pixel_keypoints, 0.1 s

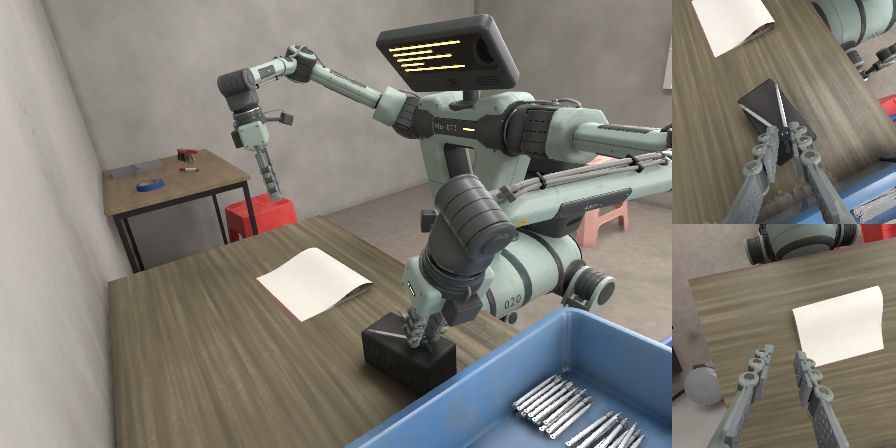R -144 -80 969, 27 88 38, 9 37 -92, 30. L 120 146 568, -2 63 78, 95 -23 21, 16. Camera 454, -13 -92 -38

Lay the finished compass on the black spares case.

R420374500 L606596504593660500580666506
